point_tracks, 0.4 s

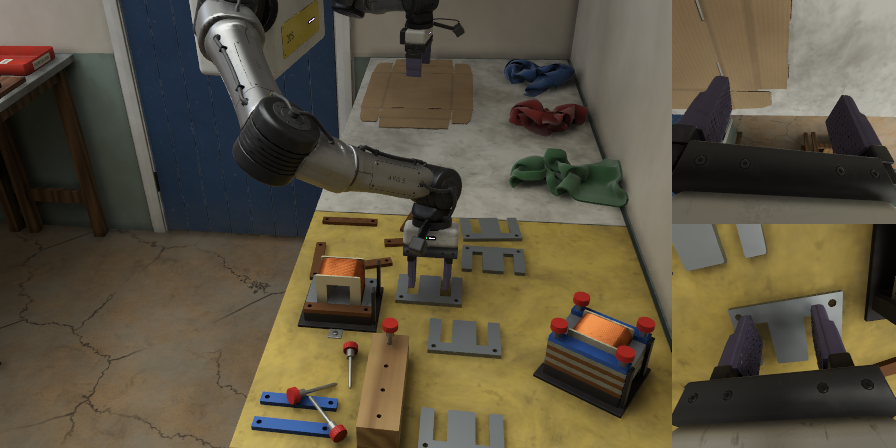R 169 100 1221, -1 96 28, -98 -6 17, 49. L 218 -420 1782, 4 84 54, -33 52 -79, 94. Base. Camera 793, -4 -84 -54
0: (431.3, 214.5, 1.188)
1: (447.6, 279.7, 1.216)
2: (409.0, 277.0, 1.227)
10: (418.6, 18.5, 1.717)
11: (412.4, 71.6, 1.737)
12: (422.4, 57.2, 1.827)
base: (0.000, 0.000, 0.000)

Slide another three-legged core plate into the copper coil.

0: (430.9, 224.7, 1.200)
1: (447.1, 289.0, 1.227)
2: (408.8, 286.3, 1.239)
10: (418.7, 18.5, 1.717)
11: (412.4, 71.5, 1.737)
12: (422.4, 57.1, 1.827)
